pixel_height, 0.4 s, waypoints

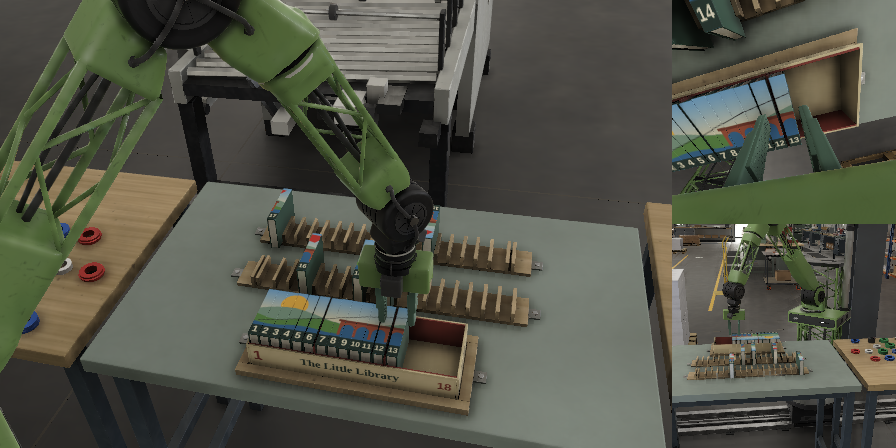R 57 834 816, 2 100 0, 97 -2 -26, 38. Base. Camera 933, -3 61 79, 100 6 0

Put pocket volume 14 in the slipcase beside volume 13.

R391257099501500502505 B500500500
